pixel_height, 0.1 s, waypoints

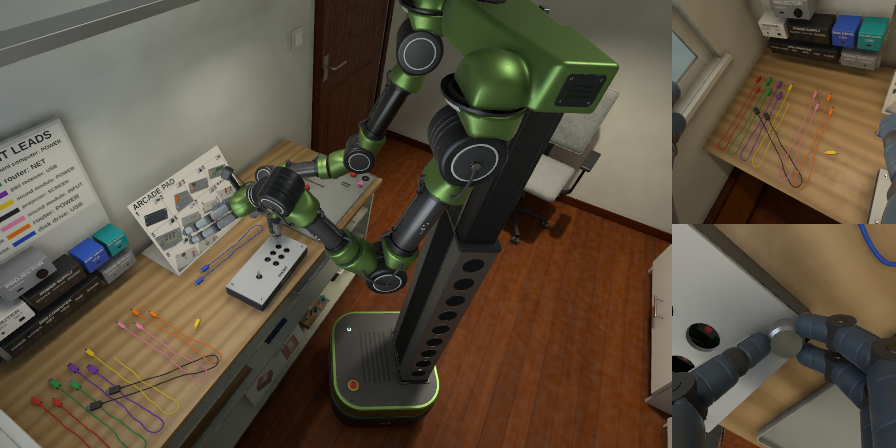R -157 1123 1028, 0 100 0, -33 0 94, 16, tips 0 -17 144, 12 16 145, -12 15 145. L -254 662 635, -85 53 -9, 12 34 93, 126, tips 0 75 145, 12 -75 147, -12 -74 146. Base. Camera 1184, 5 72 70, 100 -7 0

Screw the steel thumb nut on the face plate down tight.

R274231062500541500484t500518492i500486495m500487495 L205219522501501500500t500499500i500500500m500500500 B500500500
